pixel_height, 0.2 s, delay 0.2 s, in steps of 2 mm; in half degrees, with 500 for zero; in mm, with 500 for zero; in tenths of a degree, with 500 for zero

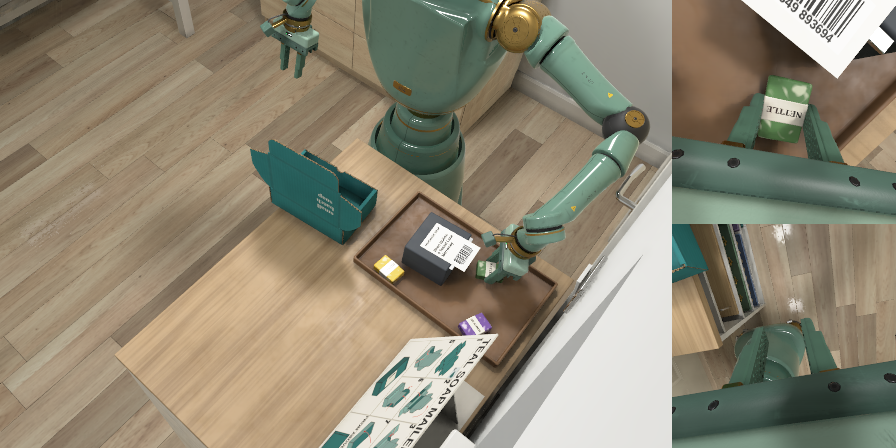R -92 1082 1177, -13 98 -16, -77 0 63, 36. L 384 1238 689, -29 96 5, 20 1 98, 41. Base. Camera 2061, 2 84 55, 100 -2 0

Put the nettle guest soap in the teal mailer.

R290068489 L494267417500500500492 B500500500
